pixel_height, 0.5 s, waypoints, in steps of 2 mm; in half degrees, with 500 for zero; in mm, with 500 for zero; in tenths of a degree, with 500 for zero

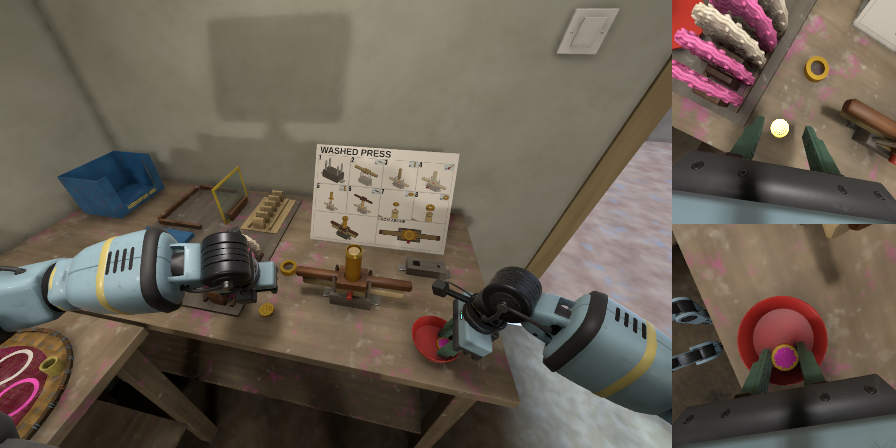R 235 551 274, -25 97 9, 34 0 94, 35. L -174 485 365, -1 91 42, 100 -3 9, 54. Base. Camera 1369, 0 63 78, 100 0 0

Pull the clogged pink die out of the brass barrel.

R445336421500500500487 L261295431505514502500 B500500500
